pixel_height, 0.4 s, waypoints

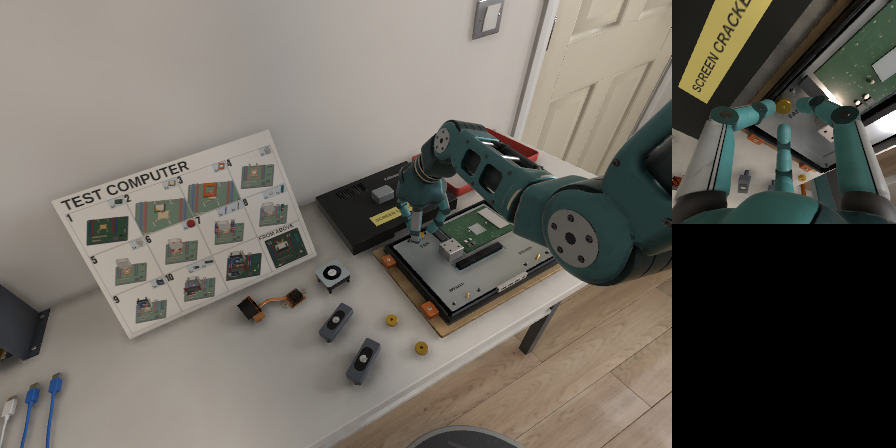R 117 505 514, 0 100 -1, 63 -1 -78, 31, tips 0 -20 153, 22 13 153, -22 13 154. Base. Camera 559, -9 67 74, 99 13 0

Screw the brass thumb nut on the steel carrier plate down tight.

R418227055501412500495t500500500i497498499m504499499 B500500500
